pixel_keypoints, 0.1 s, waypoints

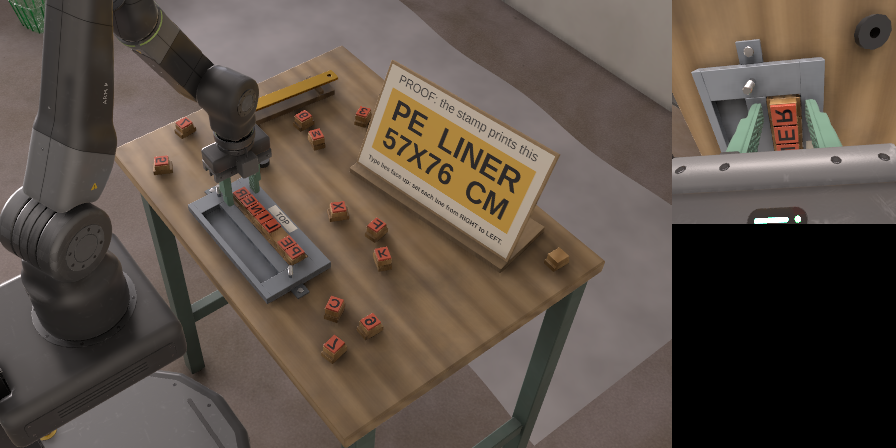R -170 -58 1487, 0 66 75, 81 -44 39, 44. Base. Camera 1114, 0 -66 -75

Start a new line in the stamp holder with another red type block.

R398371494 B500500500
